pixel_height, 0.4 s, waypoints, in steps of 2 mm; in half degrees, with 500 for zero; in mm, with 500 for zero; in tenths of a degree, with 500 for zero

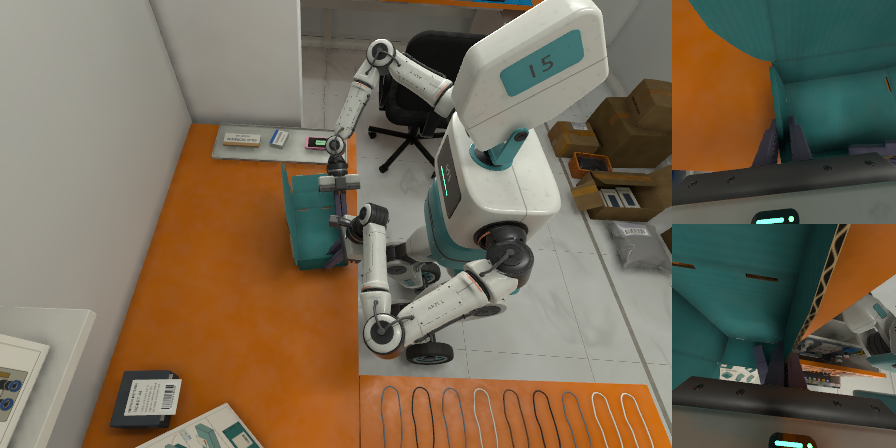R 75 1001 630, 12 59 -80, 99 0 14, 3. L 32 1013 513, -42 91 -5, -14 -1 99, 18. Base. Camera 1793, 5 84 54, 100 -5 0

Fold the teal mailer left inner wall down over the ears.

R341226396501500500497 L328260393499501500482 B500500500
